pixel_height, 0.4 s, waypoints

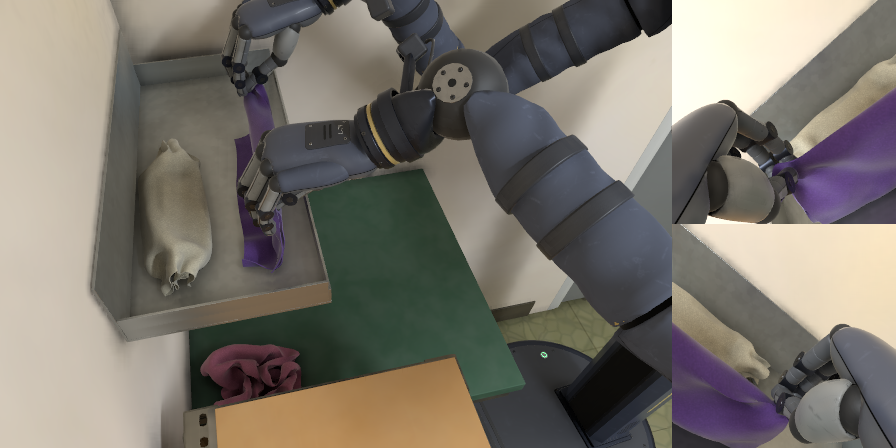R -113 396 573, -34 93 -12, -88 -36 -31, 0, tips 16 54 119, 17 59 126, 3 53 124, -13 50 122, -28 52 109. L -64 397 361, -35 93 -1, 93 35 3, 0, tips 18 -50 119, 23 -62 126, 5 -55 124, -12 -53 122, -28 -55 109. Camera 818, 0 76 64, 100 1 0

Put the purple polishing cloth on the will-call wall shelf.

R268095402500500499500t503517490i502477490m501493496r500500500l500500500 L297213402500500498500t501481490i497520492m500505497l500500500
